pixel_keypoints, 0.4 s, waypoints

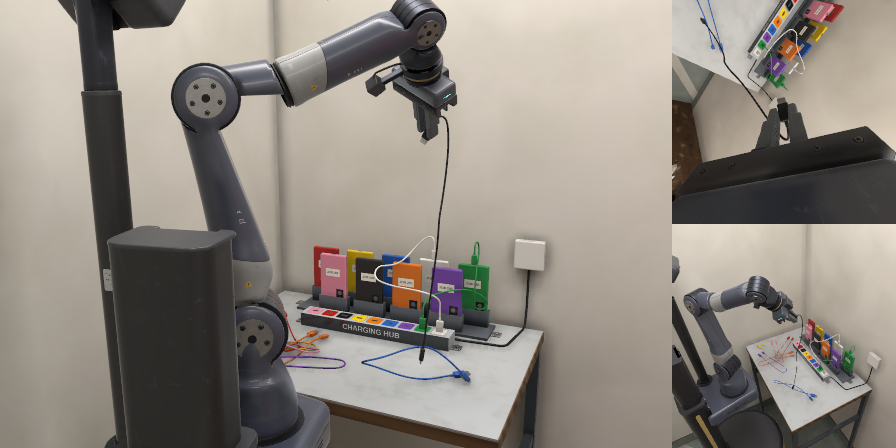R 165 -173 1108, 18 60 78, -60 -56 57, 15. Base. Camera 590, -1 -97 -22

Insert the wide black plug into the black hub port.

R584270498593352502586345495 B500500500
